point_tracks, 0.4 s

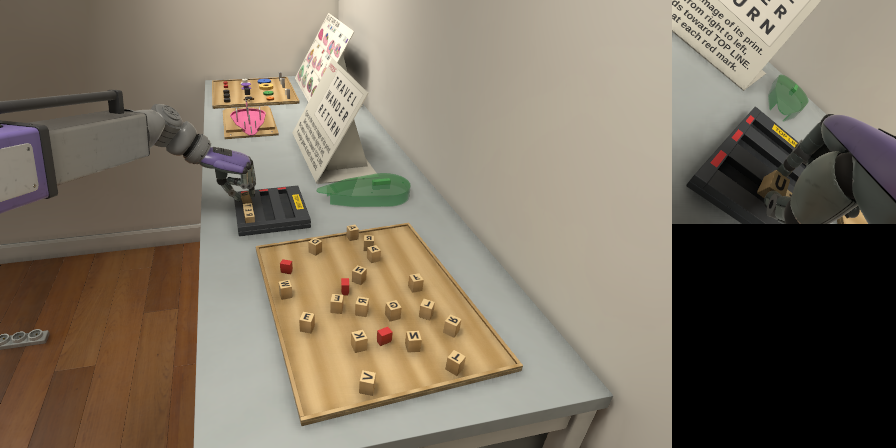R -206 -68 1068, 18 82 55, 96 -27 9, 0, tips 15 33 122, 16 64 122, 7 33 74, -8 29 67, -16 31 59. Base. Camera 1385, 1 -85 -53
0: (227.4, 144.5, 1.002)
1: (239.1, 194.0, 1.067)
2: (247.9, 191.7, 1.069)
3: (0.015, 0.033, 0.122)
4: (0.016, 0.064, 0.122)
5: (0.007, 0.033, 0.074)
6: (-0.008, 0.029, 0.067)
7: (-0.016, 0.031, 0.059)
base: (0.000, 0.000, 0.000)

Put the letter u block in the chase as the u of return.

0: (227.6, 145.9, 1.004)
1: (237.8, 195.5, 1.068)
2: (246.7, 193.3, 1.071)
3: (0.016, 0.040, 0.119)
4: (0.016, 0.056, 0.120)
